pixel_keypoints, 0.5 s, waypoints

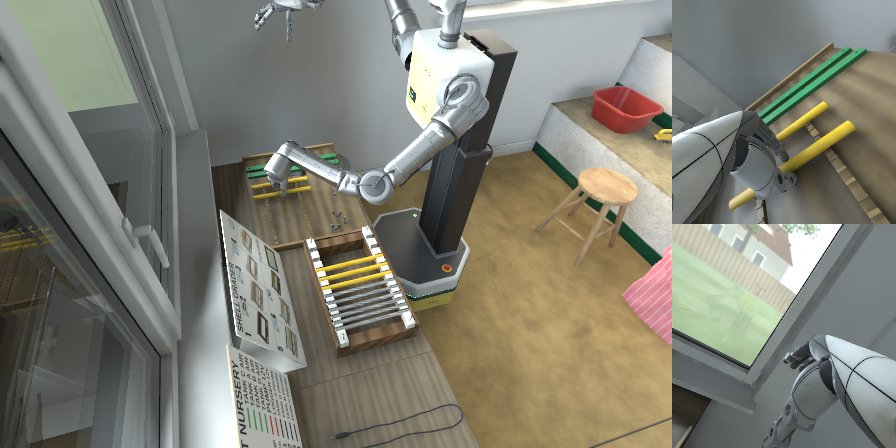R -234 -720 1511, -42 71 57, -90 -22 -39, 104, tips 9 -10 133, 25 112 135, 7 113 135, -11 113 131. L -213 -129 1587, -1 69 73, 27 70 -66, 8, tips 16 -33 134, 17 -69 135, 7 -47 80, -11 -43 71. Base. Camera 1101, 0 -69 -73

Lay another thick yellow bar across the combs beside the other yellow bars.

R448165500t500500500i500500500m500500500r500500500 L443416501446453503445449498t501496500i500504500m500500500r500500500 B500500500
